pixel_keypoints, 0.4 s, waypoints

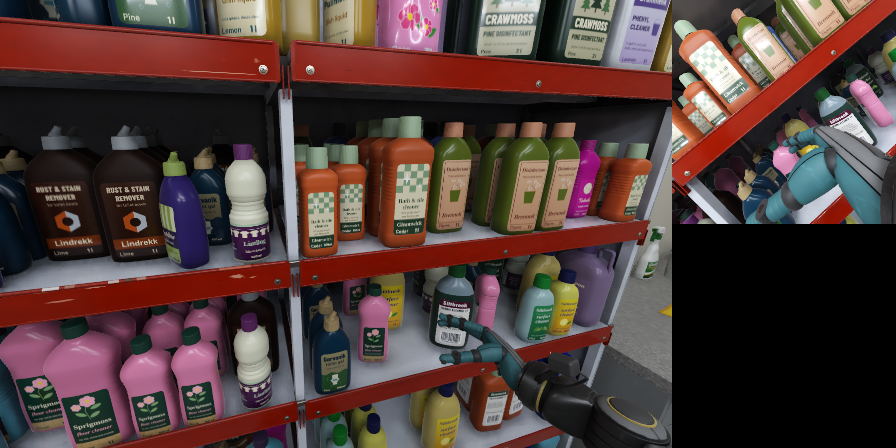R 183 191 478, -95 -5 32, 32 -29 90, 81, tips 13 -10 103, 20 89 104, 5 90 105. Base. Head -2 18. Camera 1603, 0 -95 -30

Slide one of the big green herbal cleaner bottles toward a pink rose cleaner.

R691687504609699504607642504t500500500i500500500m500500500 B567452446
